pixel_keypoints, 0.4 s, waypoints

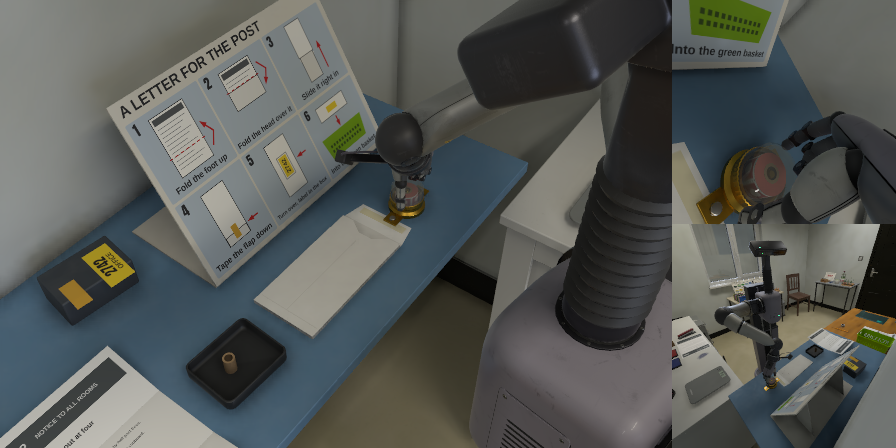R 114 -58 1177, 4 70 71, 33 -68 65, 43, tips 13 1 105, 13 77 105, 6 36 62, -8 33 55. Base. Camera 846, -4 -70 -72

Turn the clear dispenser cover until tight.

R572357499580461501560430497t500500500i500501500m500500500r500500499 B500500500
